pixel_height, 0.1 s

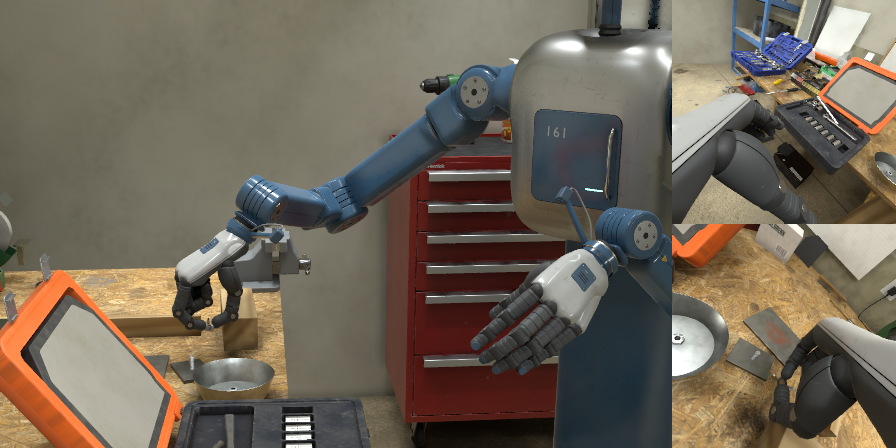R -253 634 1683, 1 100 2, -93 1 -36, 3, tips 25 49 155, 26 81 157, 9 64 89, -14 61 79, -31 59 72. L 253 515 1372, -72 66 22, 30 1 95, 136, tips 21 15 175, 30 -148 177, 6 -149 178, -18 -150 173, -40 -147 146. Camera 698, 0 24 97, 100 0 0

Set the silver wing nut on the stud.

R203330065499483499497t500504498i501495498m500500500r500500500l501500500 L491327183500500500500
